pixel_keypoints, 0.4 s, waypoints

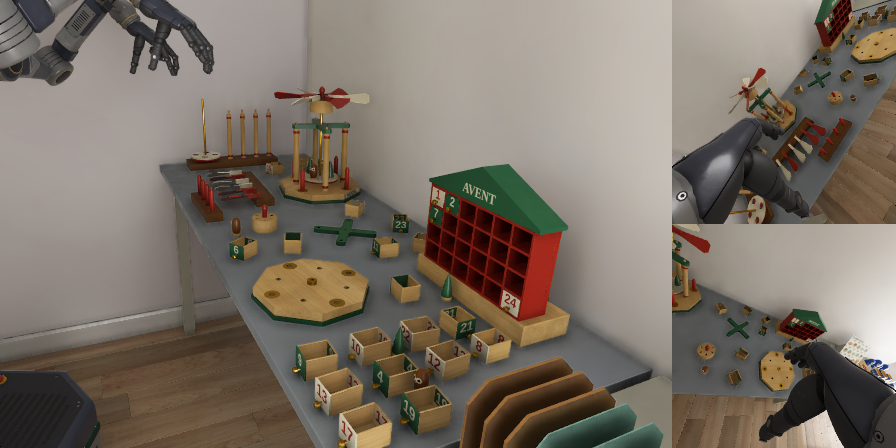R -331 -337 1120, -4 93 37, 100 2 5, 96, tips 15 -12 123, 21 106 124, 4 106 125, -13 107 122, -28 104 102. L -536 -451 1544, -4 93 36, -100 -2 -5, 96, tips 15 12 123, 23 -106 124, 6 -106 125, -10 -40 66, -21 -39 59. Base. Camera 568, 4 -93 -37

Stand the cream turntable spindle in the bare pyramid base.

R340171499317261499371264499 L313204499297268500337270499t500500500i499500500m500500500r500500500l500500500 B510498516
